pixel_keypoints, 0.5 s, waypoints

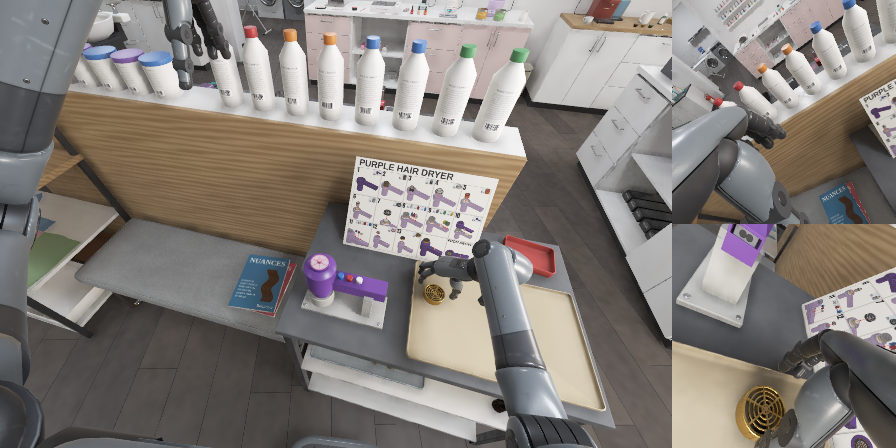R 293 180 807, -1 65 76, -78 -48 40, 77, tips 17 1 124, 28 92 126, 6 97 124, -13 40 66. L -198 -239 417, 0 66 75, -10 74 -66, 96, tips 17 13 122, 29 -106 123, 6 -107 125, -18 -107 121. Base. Camera 1625, 0 -66 -75

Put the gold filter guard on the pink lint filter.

R612562512613608512586582508t500503500i500497499m500493500r500500500 L331115500 B500500500
